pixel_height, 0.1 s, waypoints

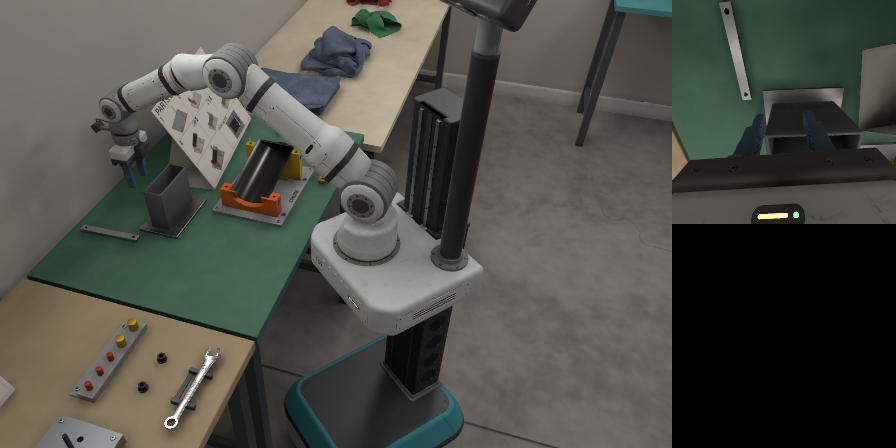R -542 978 1303, 0 100 -1, 27 1 96, 47. Base. Camera 1134, 0 66 75, 100 0 0

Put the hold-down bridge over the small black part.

R111202106501500500500 B500500500
